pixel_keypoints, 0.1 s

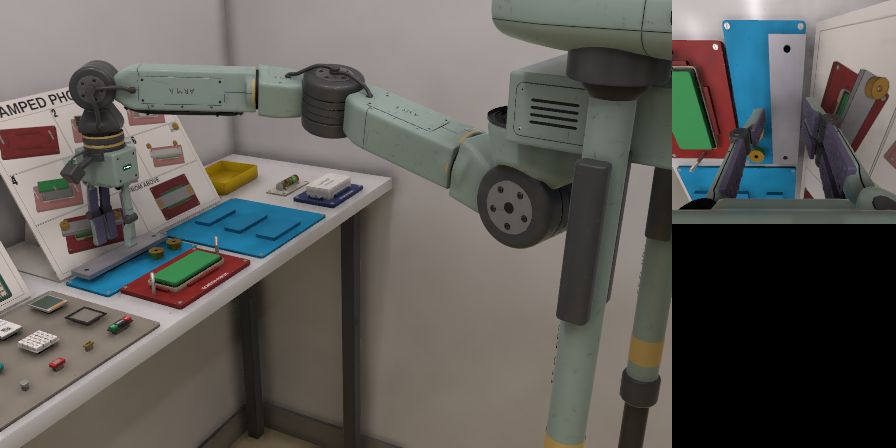R -361 16 1204, 2 93 37, -88 -16 45, 43. Base. Camera 1332, -2 -93 -37

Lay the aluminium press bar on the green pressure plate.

R272410501296518501268508501 B500500500
